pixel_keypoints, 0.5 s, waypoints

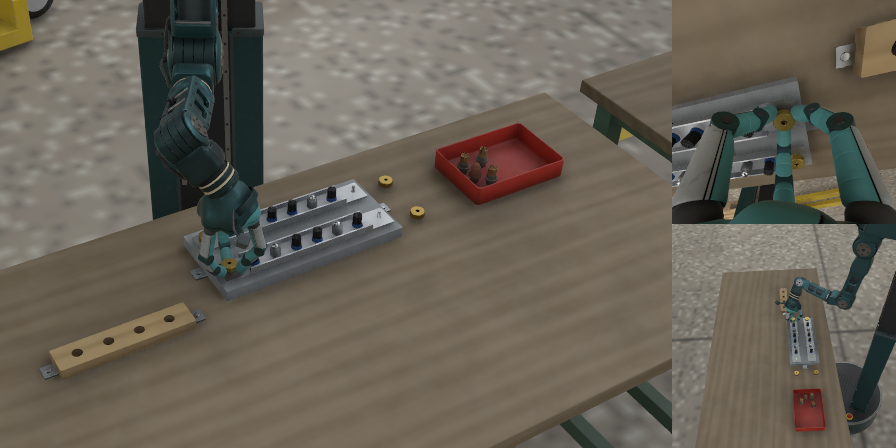R -172 63 1807, -4 77 63, -98 -16 13, 19, tips 0 -18 152, 16 9 152, -16 9 153. Base. Camera 1229, 4 -78 -63

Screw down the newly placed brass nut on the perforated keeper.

R391468501396563497391548503t500503499i496498498m504498498
